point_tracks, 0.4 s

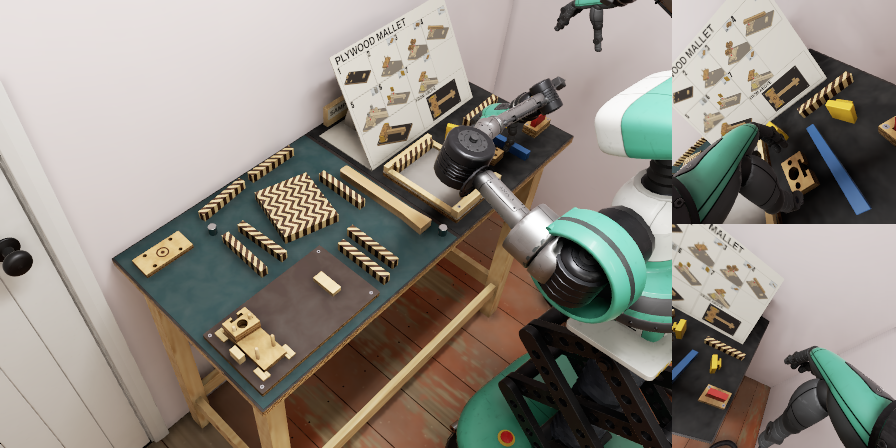R 593 -459 1550, 0 66 75, -61 -60 53, 96, tips 15 -12 123, 21 106 124, 4 106 125, -13 107 122, -28 104 102. L 395 -213 1596, -1 66 75, 73 52 -45, 65, tips 15 -7 124, 23 -87 125, 6 -87 126, -10 -40 66, -21 -39 59. Base. Camera 1116, 0 -66 -75
0: (592.6, -10.9, 1.460)
1: (597.1, 45.9, 1.519)
2: (558.8, 24.9, 1.580)
3: (0.015, -0.012, 0.123)
4: (0.021, 0.106, 0.124)
5: (0.004, 0.106, 0.125)
6: (-0.013, 0.107, 0.122)
7: (-0.028, 0.104, 0.102)
10: (501.7, 99.9, 1.506)
11: (506.3, 146.2, 1.577)
12: (477.8, 130.7, 1.615)
13: (0.015, -0.007, 0.124)
14: (0.023, -0.087, 0.125)
15: (0.006, -0.087, 0.126)
16: (-0.010, -0.040, 0.066)
17: (-0.021, -0.039, 0.059)
base: (0.000, 0.000, 0.000)

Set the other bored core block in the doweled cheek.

10: (498.6, 112.5, 1.534)
11: (503.1, 157.4, 1.605)
12: (475.3, 141.9, 1.643)
13: (0.015, -0.006, 0.124)
